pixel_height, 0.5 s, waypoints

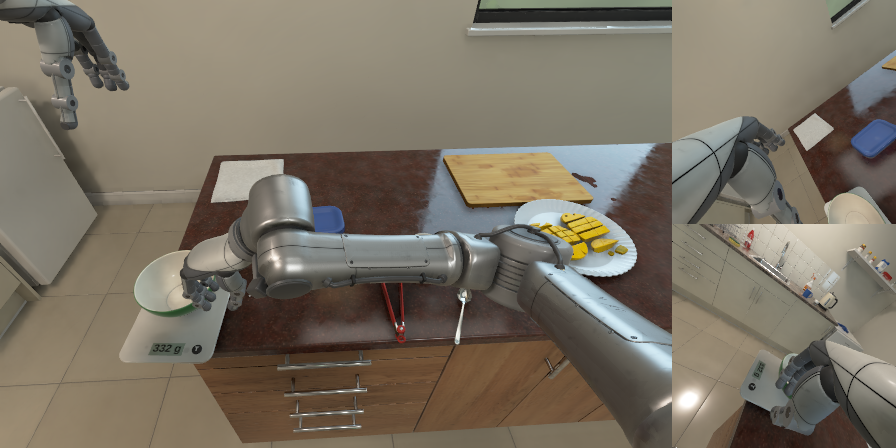R -189 477 325, -6 100 2, -99 -6 14, 24, tips 15 30 134, 25 71 135, 6 71 135, -12 71 131. L -321 190 452, 0 100 0, 6 0 -100, 104, tips 9 10 133, 25 -112 135, 6 -113 135, -11 -113 131. Camera 614, 0 68 73, 100 0 0

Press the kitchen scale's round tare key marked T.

R220309139497497485499t500500500i500500500m500500500r500501500 L095097424500500500500
